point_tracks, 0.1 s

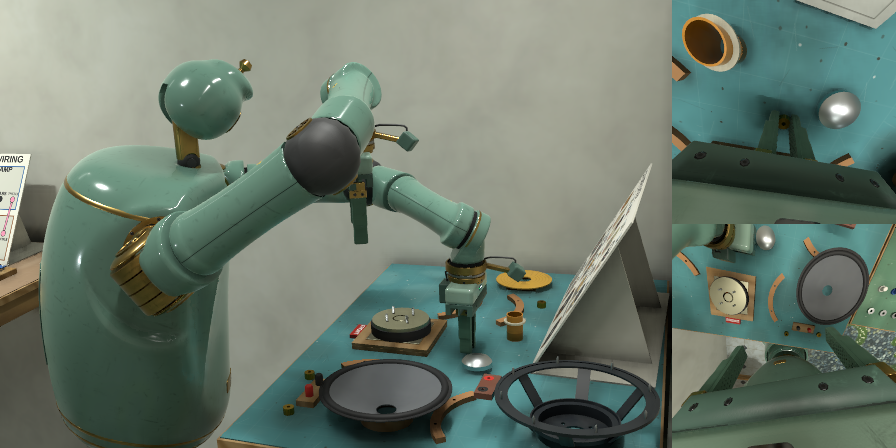R 36 2 1298, 7 96 27, 2 27 -96, 110. L 231 209 1438, 6 96 27, -38 27 -88, 15. Base. Camera 616, -7 -96 -27
0: (353.4, 149.6, 1.266)
1: (356.0, 213.8, 1.361)
2: (360.0, 235.9, 1.236)
10: (465.2, 277.8, 1.406)
11: (464.2, 346.5, 1.423)
12: (469.0, 338.4, 1.454)
base: (0.000, 0.000, 0.000)

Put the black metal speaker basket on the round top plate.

0: (356.1, 156.6, 1.270)
1: (360.3, 223.3, 1.345)
2: (360.8, 239.2, 1.259)
10: (464.9, 270.2, 1.406)
11: (465.0, 337.2, 1.429)
12: (467.7, 332.7, 1.447)
